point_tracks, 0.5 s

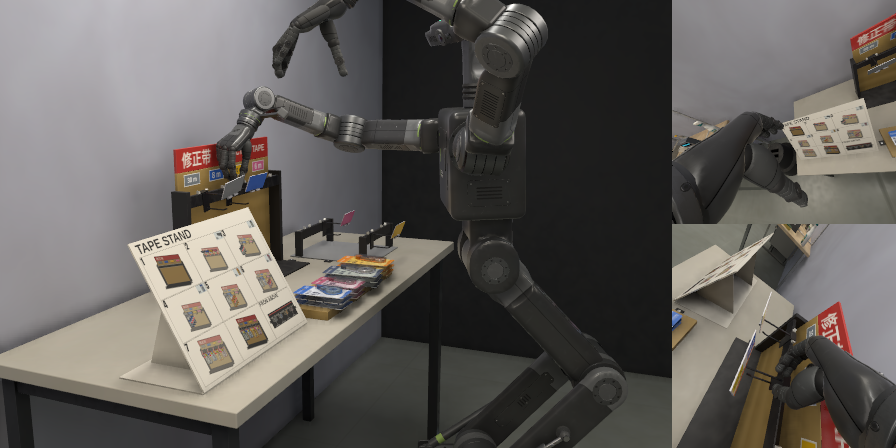R -265 -128 1912, -3 97 25, -57 19 -80, 17, tips 15 31 125, 24 62 125, 7 62 125, -10 40 66, -21 39 59. L -46 -289 1343, 1 98 20, 100 0 -5, 96, tips 15 12 123, 21 -106 124, 4 -106 125, -13 -107 122, -28 -104 102. Base. Camera 542, -1 -98 -19
0: (236.1, 130.5, 1.882)
1: (240.8, 174.4, 1.927)
2: (231.5, 176.3, 1.897)
3: (0.015, 0.031, 0.125)
4: (0.024, 0.062, 0.125)
5: (0.007, 0.062, 0.125)
6: (-0.010, 0.040, 0.066)
7: (-0.021, 0.039, 0.059)
10: (309.7, 3.2, 1.320)
11: (341.6, 69.2, 1.341)
12: (280.1, 69.9, 1.346)
13: (0.015, 0.012, 0.123)
14: (0.021, -0.106, 0.124)
15: (0.004, -0.106, 0.125)
16: (-0.013, -0.107, 0.122)
17: (-0.028, -0.104, 0.102)
base: (0.000, 0.000, 0.000)

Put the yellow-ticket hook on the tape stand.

0: (271.3, 115.3, 1.952)
1: (270.6, 157.7, 1.999)
2: (263.6, 159.1, 1.966)
10: (310.3, 2.9, 1.321)
11: (342.1, 69.0, 1.342)
12: (280.7, 69.6, 1.347)
